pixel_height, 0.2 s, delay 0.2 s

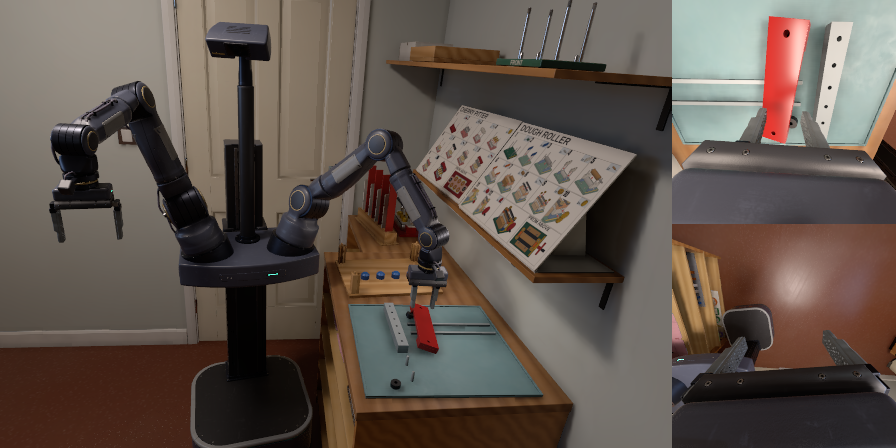R -550 423 900, 0 100 0, -96 0 -29, 110. L 310 679 1093, 0 100 0, -100 0 0, 49. Base. Camera 772, 2 37 93, 100 -7 0

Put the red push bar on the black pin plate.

R090234349 L423305087500501505518 B500500500
